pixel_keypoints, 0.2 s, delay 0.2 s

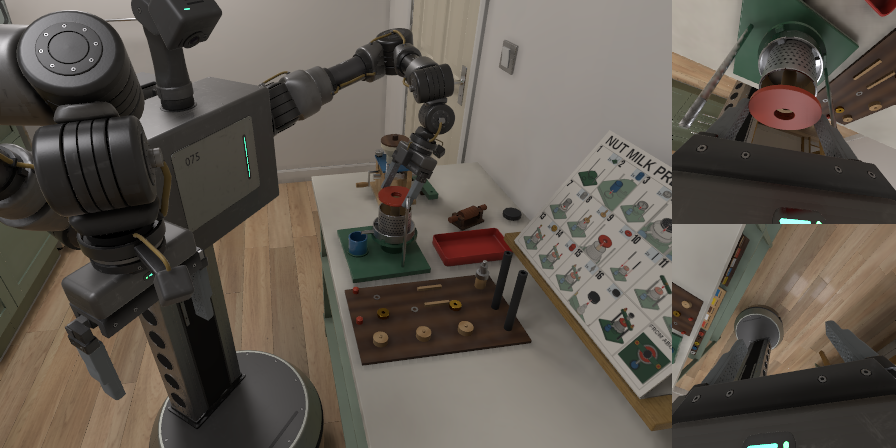R -184 126 477, 2 83 56, -52 49 -70, 110. L 152 -77 1142, -41 85 34, 43 50 -75, 91. Base. Camera 768, -2 -83 -56

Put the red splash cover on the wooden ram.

R295542500 L582396503570475509549445502 B500500500
